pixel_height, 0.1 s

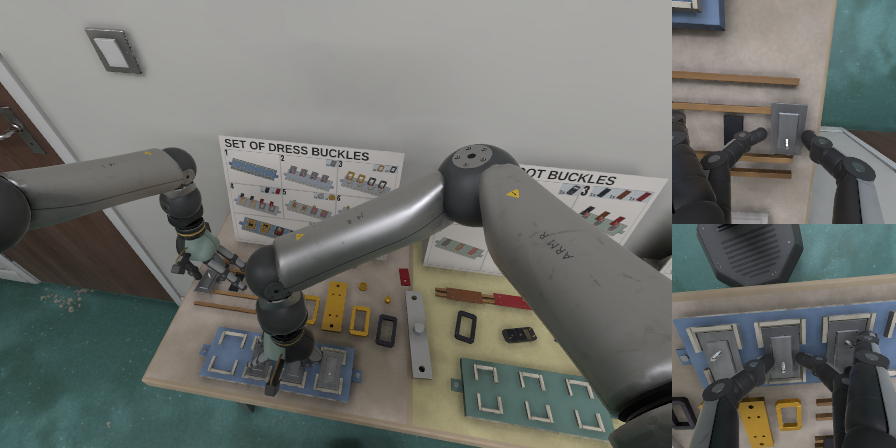R -83 680 224, -1 100 0, -99 -1 16, 23, tips 0 -20 145, 23 87 142, 0 20 147, -23 79 144. L -316 687 427, -2 99 -16, -98 1 18, 38, tips 0 29 145, 23 -102 129, 0 -27 147, -23 -102 129. Base. Head -3 49. Camera 711, 0 75 66, 100 0 0

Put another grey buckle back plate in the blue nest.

R294359031500500500485t500511496i500503498m500482493r500500500 L208275024500500500499t500500500i500500500m500501500r500500500 B500500500
